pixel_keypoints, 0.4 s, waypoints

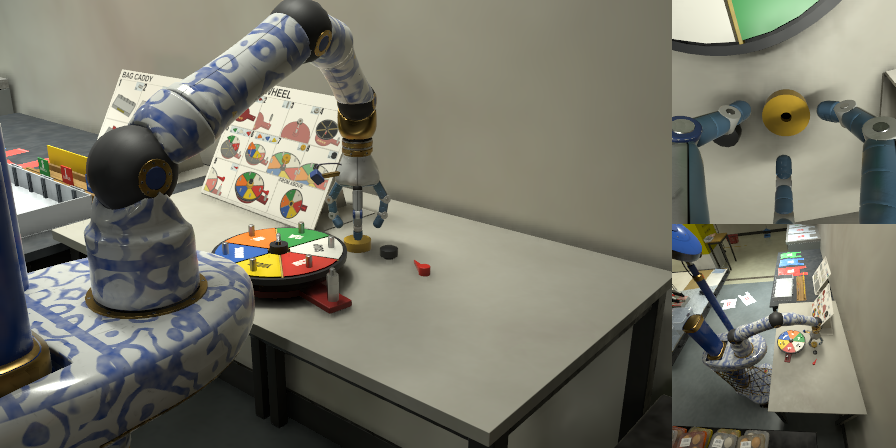R 44 2 1504, 2 94 35, 3 -35 94, 72, tips 0 -44 146, 38 22 146, -38 22 146. Base. Camera 576, -2 -94 -35

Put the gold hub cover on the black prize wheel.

R520438510521537508521510511t500500500i501500500m500500500
